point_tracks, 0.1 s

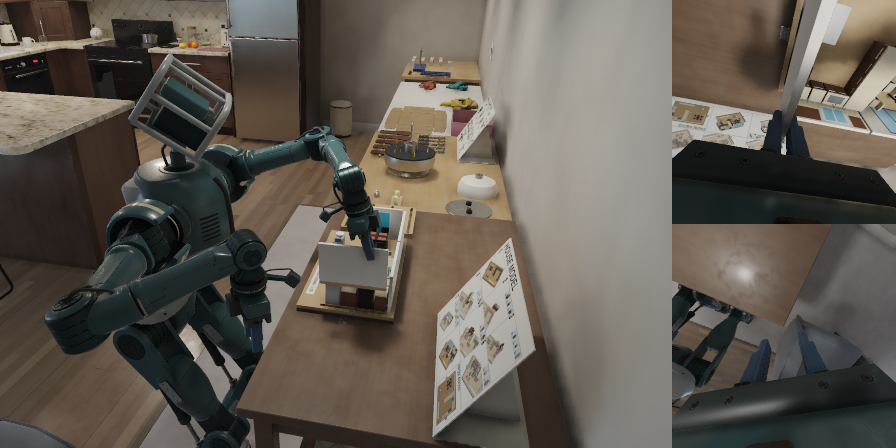R -166 231 1006, -1 89 46, 43 42 -80, 39. L 88 77 1274, 26 88 40, 21 -46 86, 8. Base. Camera 855, 1 -89 -46
0: (248.7, 288.3, 0.950)
1: (248.3, 328.7, 1.029)
2: (257.0, 346.4, 0.982)
10: (358.1, 211.3, 1.226)
11: (370.4, 250.2, 1.286)
12: (368.7, 255.7, 1.262)
base: (0.000, 0.000, 0.000)

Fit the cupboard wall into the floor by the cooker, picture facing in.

0: (248.7, 288.3, 0.950)
1: (248.3, 328.8, 1.029)
2: (257.0, 346.4, 0.982)
10: (357.7, 222.6, 1.240)
11: (369.7, 260.7, 1.299)
12: (368.2, 265.9, 1.277)
